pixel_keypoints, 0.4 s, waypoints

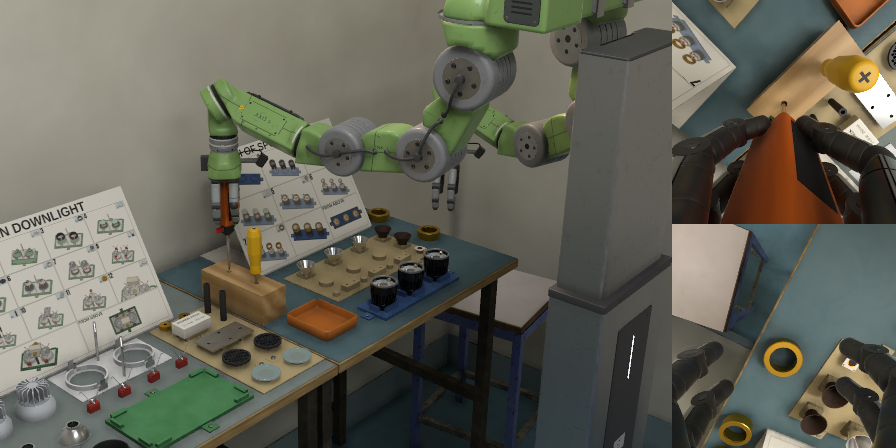R 272 -68 2402, 0 92 39, -21 38 -90, 94, tips 18 -57 147, 18 53 147, -18 53 147, -18 -53 147. L -233 -19 2057, -1 92 40, 7 40 -92, 18, tips 19 16 145, 18 -18 146, -18 -18 145, -18 17 145. Base. Camera 995, 0 -92 -39

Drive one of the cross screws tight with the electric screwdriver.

R610390500609449495606467505t500512500i500482500m500482500r500518500 L416382502417465505419459498t499466479i500548466m500546467r500453467 B500500500
